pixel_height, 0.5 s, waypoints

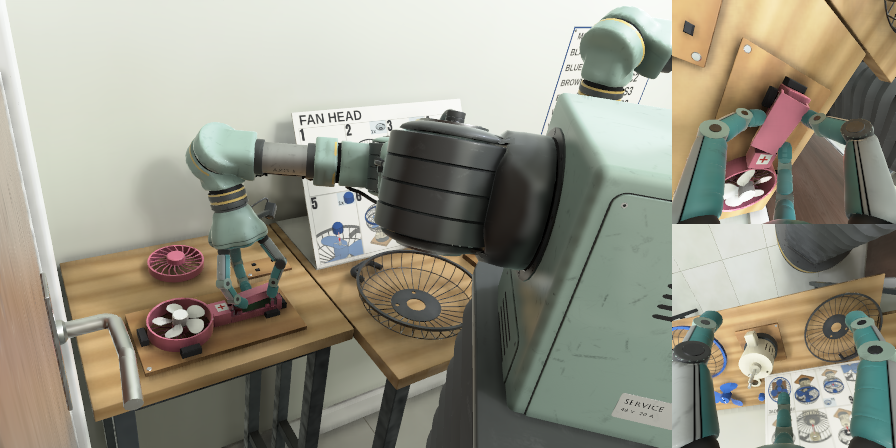R 400 357 760, 0 100 0, -98 0 22, 142, tips 0 -82 147, 71 41 147, -71 41 147. L -79 564 714, 30 92 -25, 95 -30 1, 44, tips 0 30 146, 27 -16 147, -25 -13 146. Base. Camera 608, 5 50 86, 99 -10 0

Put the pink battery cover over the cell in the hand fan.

R563195251500500500500 L251286060515499526486t500496499i494505497m503500499 B500500500
